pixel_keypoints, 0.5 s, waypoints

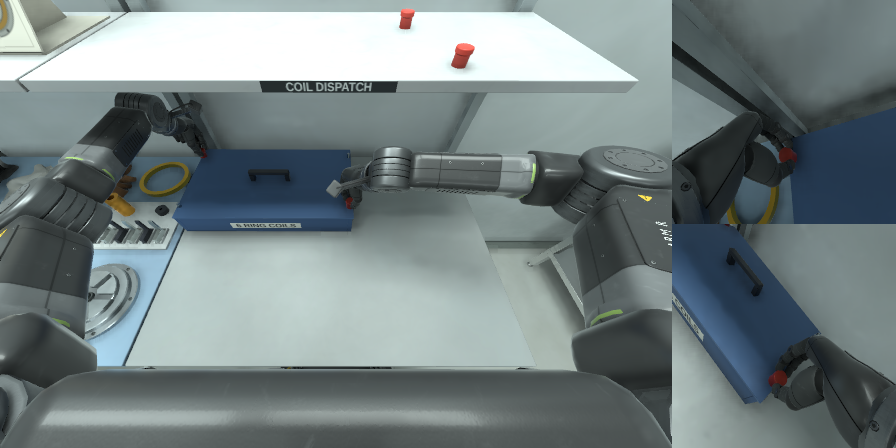R 41 -65 610, -2 54 84, -38 -78 50, 16, tips 16 31 124, 24 63 125, 5 62 125, -10 43 56, -22 42 51. L -439 -241 727, 6 53 84, 27 80 -53, 16, tips 14 -31 124, 24 -60 124, 6 -64 125, -10 -43 56, -22 -42 51. Base. Head 0 54. Camera 575, 0 -55 -83

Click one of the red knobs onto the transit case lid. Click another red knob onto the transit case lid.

R518416508516470513512461501t504531487i497484494m500487494r500500500l500500501 L343340511367394514366388503t503475490i497509497m499515494r500500500l501501501 B500500500 E500500
